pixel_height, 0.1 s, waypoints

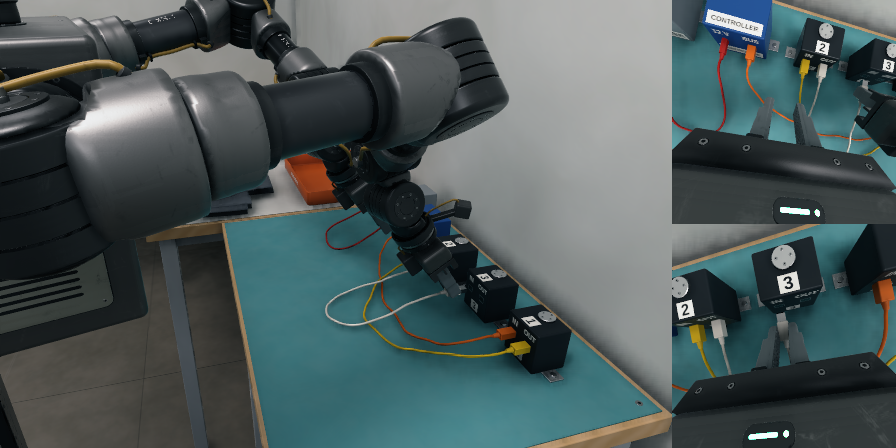R 196 471 742, 52 84 15, 27 0 -96, 14. L 89 412 878, 52 84 15, 27 0 -96, 29. Base. Camera 522, 0 43 90, 100 0 0

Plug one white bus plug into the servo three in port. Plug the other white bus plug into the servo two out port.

R452285050500501500486 L382222110499499500500 B500500499
